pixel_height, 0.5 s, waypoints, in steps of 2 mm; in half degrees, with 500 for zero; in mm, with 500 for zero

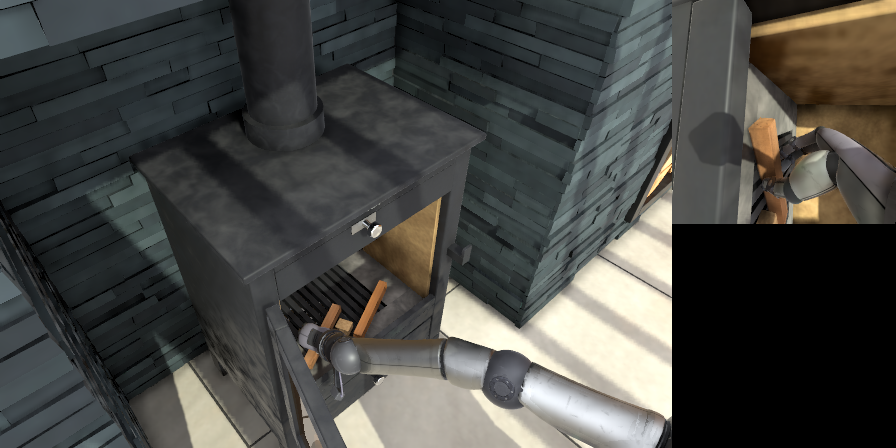R -79 986 665, 13 80 58, -92 -11 36, 17, tips 13 22 105, 20 51 106, 5 52 105, -8 36 47. Camera 1252, -3 69 73, 100 4 0

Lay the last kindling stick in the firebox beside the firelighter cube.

R317339132500500500485t501508498i500494498m500498500r500500500
